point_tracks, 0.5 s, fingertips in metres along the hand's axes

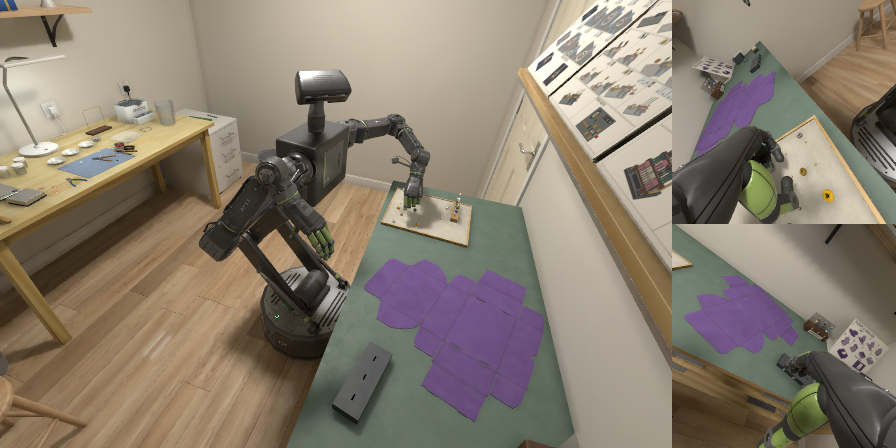R -68 54 894, -6 80 60, 89 31 -32, 96, tips 15 -12 123, 21 106 124, 4 106 125, -13 107 122, -28 104 102. L 305 -73 1429, -5 80 60, 28 -57 78, 11, tips 18 -28 107, 18 -66 108, 6 -44 74, -10 -40 66, -22 -39 60. Base. Camera 835, 6 -80 -60
0: (310.8, 206.3, 0.821)
1: (291.9, 235.7, 0.912)
2: (328.9, 249.9, 0.875)
3 thumb: (0.015, -0.012, 0.123)
4 index: (0.021, 0.106, 0.124)
5 middle: (0.004, 0.106, 0.125)
6 ring: (-0.013, 0.107, 0.122)
7 little: (-0.028, 0.104, 0.102)
10: (410.1, 182.3, 1.357)
11: (405.3, 204.4, 1.441)
12: (404.5, 208.2, 1.417)
13 thumb: (0.018, -0.028, 0.107)
14 index: (0.018, -0.066, 0.108)
15 middle: (0.006, -0.044, 0.074)
16 ring: (-0.010, -0.040, 0.066)
17 little: (-0.022, -0.039, 0.060)
base: (0.000, 0.000, 0.000)

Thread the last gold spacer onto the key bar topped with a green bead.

0: (310.9, 206.6, 0.822)
1: (292.0, 236.0, 0.913)
2: (328.9, 250.2, 0.875)
10: (408.0, 183.0, 1.360)
11: (403.3, 205.0, 1.444)
12: (402.3, 208.8, 1.419)
13 thumb: (0.018, -0.027, 0.106)
15 middle: (0.006, -0.044, 0.073)
16 ring: (-0.010, -0.040, 0.065)
17 little: (-0.021, -0.039, 0.059)
